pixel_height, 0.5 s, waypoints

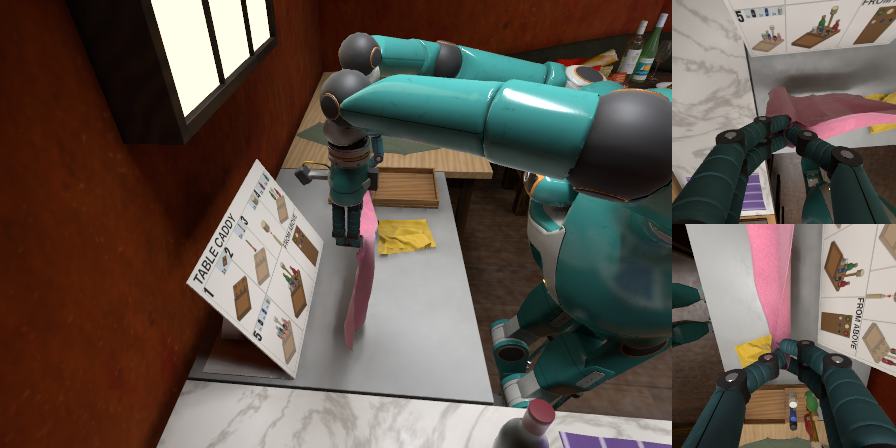R 37 415 715, 1 100 -1, -99 2 11, 0, tips 0 -3 146, 12 4 146, -12 5 148. L 9 412 498, 1 100 1, 25 -1 97, 0, tips 0 10 144, 12 -3 146, -12 -2 146. Base. Camera 711, -2 61 79, 100 4 0

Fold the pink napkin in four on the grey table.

R379193245500500500500t500516491i500489495m500484492 L374260246500517501500t500488494i500510495m500509496
